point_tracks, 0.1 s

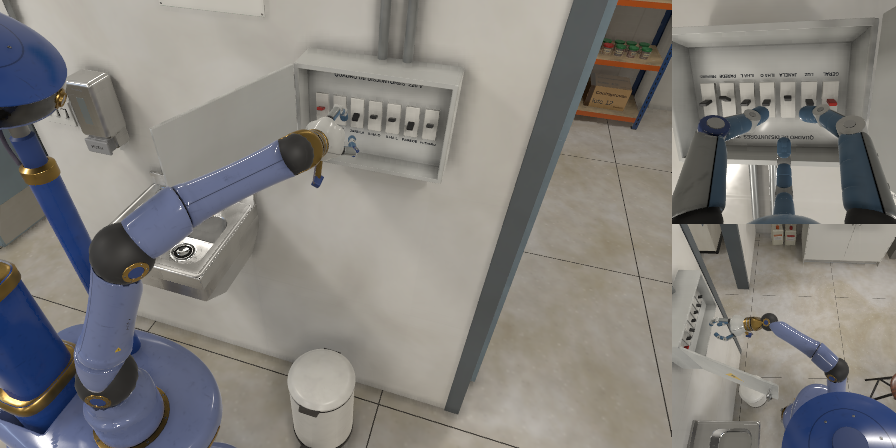R 12 -211 1052, 35 -34 87, -74 -67 3, 41, tips 0 -28 147, 25 14 147, -25 15 147. Camera 1909, 0 -75 -66
0: (320.3, 140.0, 0.948)
1: (350.5, 139.1, 1.051)
2: (330.6, 121.1, 1.053)
3: (0.000, -0.028, 0.147)
4: (0.025, 0.014, 0.147)
5: (-0.025, 0.015, 0.147)

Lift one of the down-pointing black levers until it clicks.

0: (327.8, 135.2, 0.959)
1: (361.1, 135.6, 1.056)
2: (342.0, 117.2, 1.062)
5: (-0.025, 0.014, 0.147)
